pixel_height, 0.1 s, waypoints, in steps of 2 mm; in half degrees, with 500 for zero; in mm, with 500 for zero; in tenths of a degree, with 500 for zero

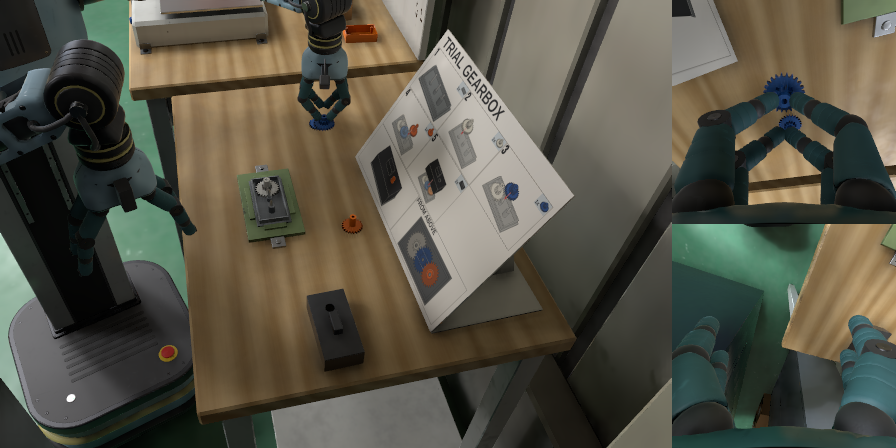R -233 557 491, 0 100 0, 85 0 52, 112, tips 19 -66 131, 19 66 131, -19 66 131, -19 -66 131. L 3 676 935, 1 100 1, -100 1 0, 8, tips 19 12 130, 19 -12 130, -19 -5 129, -19 7 129. Base. Camera 1589, 3 73 68, 100 -4 0

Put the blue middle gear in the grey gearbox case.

R132235516500500500500 L298134456500545502492t500494498i500509496m500504499r500496498 B499501499
